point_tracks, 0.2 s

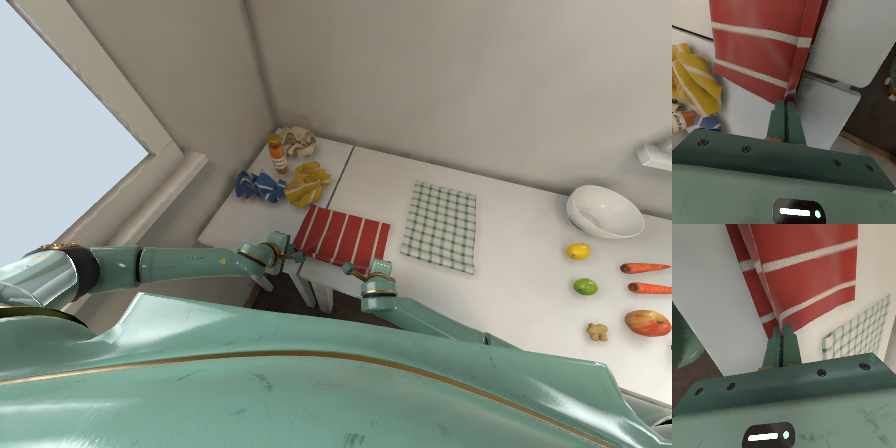R 121 143 682, 14 -7 99, 26 -96 -10, 2. L -145 77 720, 24 -3 97, -25 96 10, 2. Base. Head 8 60. Camera 685, 0 -50 -87
0: (376.5, 282.9, 0.563)
1: (373.8, 273.2, 0.683)
2: (375.8, 266.5, 0.681)
10: (270.4, 253.1, 0.604)
11: (289.1, 250.2, 0.721)
12: (290.7, 243.7, 0.719)
base: (0.000, 0.000, 0.000)
head: (0.140, 1.046)

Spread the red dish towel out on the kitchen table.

0: (376.3, 281.8, 0.564)
1: (373.1, 274.3, 0.685)
2: (376.3, 263.6, 0.681)
10: (269.7, 252.9, 0.605)
11: (287.9, 252.0, 0.723)
12: (290.5, 241.0, 0.719)
